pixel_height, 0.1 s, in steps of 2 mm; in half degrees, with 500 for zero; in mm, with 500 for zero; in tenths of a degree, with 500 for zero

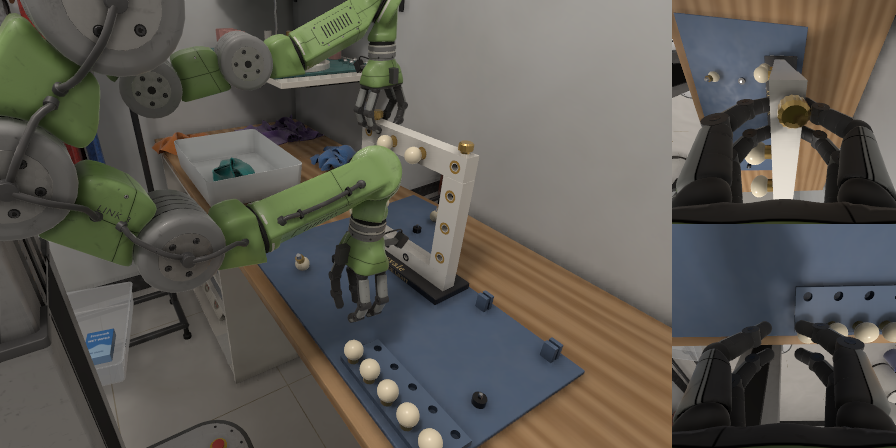R 43 502 582, -9 100 -5, 52 1 -85, 25, tips 18 -21 147, 18 20 147, -18 20 146, -18 -20 147. L 109 283 959, 5 100 3, 83 -6 56, 26, tips 19 23 145, 18 -19 143, -18 -19 143, -18 23 145. Base. Camera 1391, 1 50 87, 100 -2 0

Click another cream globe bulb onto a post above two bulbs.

R357327437489500516499t500500500i500500500m500500500r500499500 L379130548500500501486t500460477i500547467m500547468r500449465
